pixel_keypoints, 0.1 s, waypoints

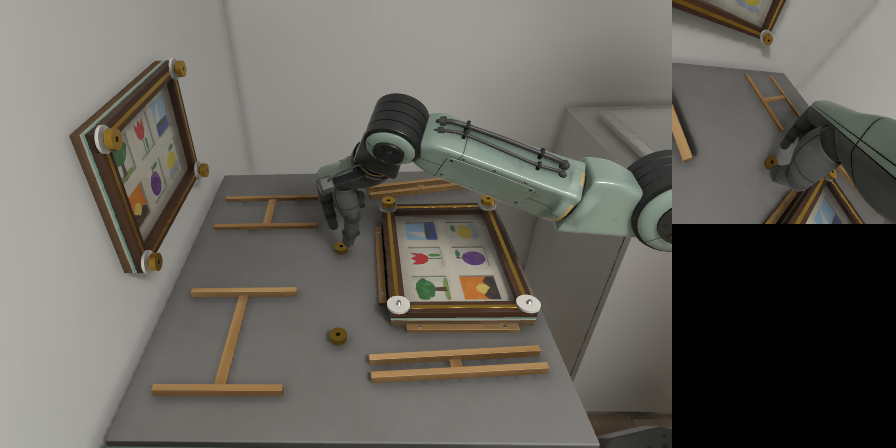R 8 8 809, 3 80 60, -47 -52 72, 18, tips 19 31 149, 20 82 150, 8 52 90, -14 49 80. Base. Camera 1306, -4 -81 -58

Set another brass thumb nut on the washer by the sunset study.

R503434518510531514499511518t500500500i499498500m501499499r500500500 B500500500
